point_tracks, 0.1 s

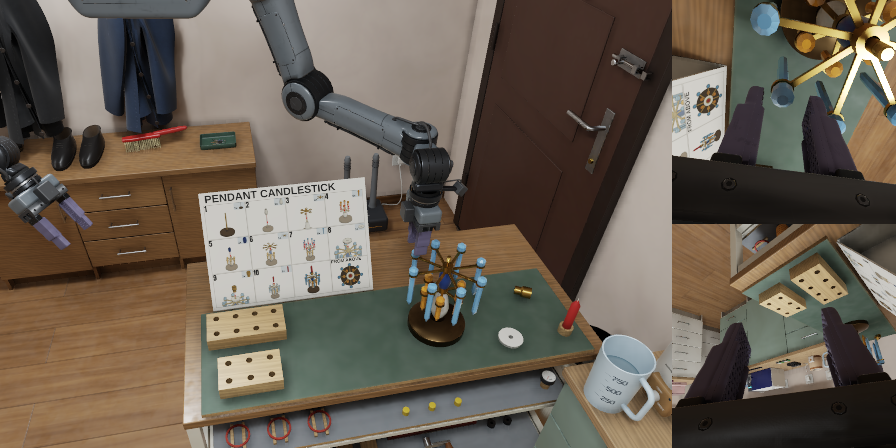R -556 19 1109, 57 75 35, 32 -59 74, 60. L 185 45 1189, -3 78 62, 21 61 -76, 34. Base. Camera 1016, 2 -78 -63
0: (29.0, 188.2, 1.067)
1: (59.4, 243.4, 1.079)
2: (85.4, 220.8, 1.138)
10: (423.3, 199.8, 1.115)
11: (420.3, 250.4, 1.169)
12: (412.6, 235.2, 1.210)
base: (0.000, 0.000, 0.000)

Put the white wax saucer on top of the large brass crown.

0: (29.1, 188.2, 1.067)
1: (59.5, 243.4, 1.079)
2: (85.5, 220.7, 1.139)
10: (415.9, 192.2, 1.087)
11: (419.6, 247.0, 1.135)
12: (405.4, 224.5, 1.194)
